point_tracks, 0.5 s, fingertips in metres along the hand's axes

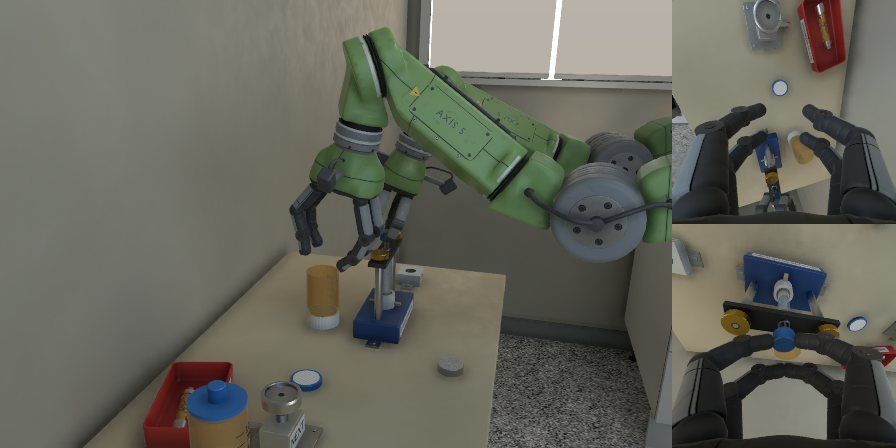R 70 17 1072, -35 88 32, -8 31 -95, 18, tips 18 -16 131, 18 17 131, -18 5 131, -18 -6 131. L -8 35 853, -22 89 39, -89 -35 30, 40, tips 19 28 146, 18 -28 147, -18 -28 147, -18 28 146. Base. Camera 519, 0 -95 -31
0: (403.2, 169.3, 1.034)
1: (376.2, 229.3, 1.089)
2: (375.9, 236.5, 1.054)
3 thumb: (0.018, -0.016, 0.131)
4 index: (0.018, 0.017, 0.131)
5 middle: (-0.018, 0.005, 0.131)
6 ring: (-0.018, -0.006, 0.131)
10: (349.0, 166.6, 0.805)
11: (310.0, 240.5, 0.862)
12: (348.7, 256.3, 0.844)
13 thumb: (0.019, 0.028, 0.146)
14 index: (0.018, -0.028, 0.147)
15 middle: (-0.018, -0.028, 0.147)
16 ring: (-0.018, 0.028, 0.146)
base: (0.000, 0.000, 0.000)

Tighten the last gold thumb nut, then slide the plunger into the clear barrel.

0: (403.0, 169.2, 1.034)
1: (376.2, 228.4, 1.094)
2: (375.8, 237.4, 1.049)
3 thumb: (0.018, -0.023, 0.131)
4 index: (0.018, 0.024, 0.131)
5 middle: (-0.018, 0.015, 0.131)
6 ring: (-0.018, -0.015, 0.131)
10: (349.0, 166.6, 0.805)
11: (309.9, 240.5, 0.862)
12: (348.8, 256.3, 0.844)
14 index: (0.018, -0.027, 0.147)
15 middle: (-0.018, -0.027, 0.146)
16 ring: (-0.018, 0.027, 0.146)
